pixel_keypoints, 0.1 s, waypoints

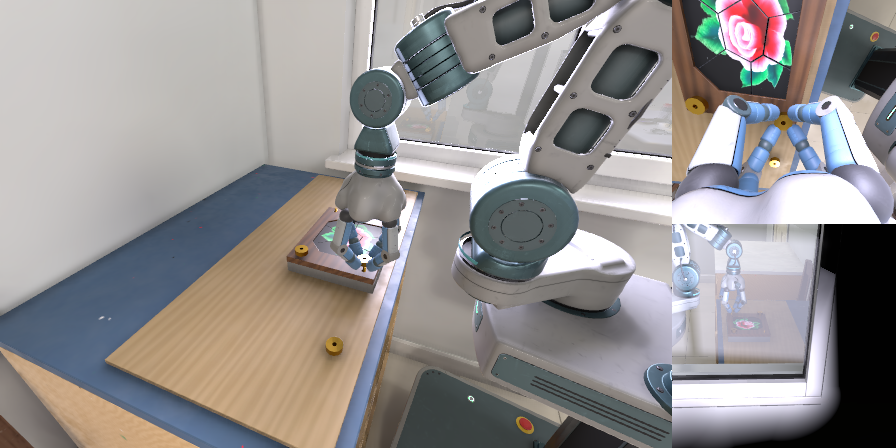R 51 58 532, -4 86 51, 55 44 -71, 22, tips 0 -21 155, 20 0 155, 0 19 155, -20 0 155. Base. Camera 393, 4 -86 -51

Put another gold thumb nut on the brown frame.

R534464508523549497533561517t500503499i493500497m500495498r506500498 B500500500
